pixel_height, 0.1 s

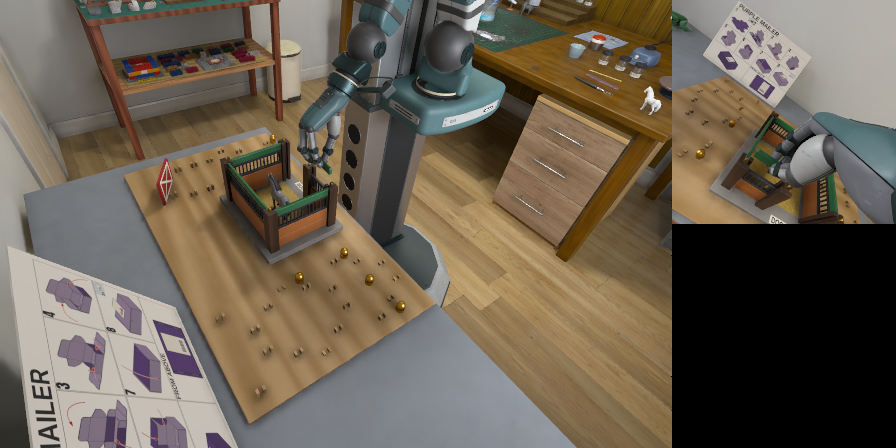R -4 475 667, 4 99 -14, -84 -4 -54, 0, tips 15 38 124, 23 53 125, 6 54 125. Base. Camera 653, 4 70 71, 100 -6 0

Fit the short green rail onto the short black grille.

R319162168499502499499t504520492i498490495m499490495
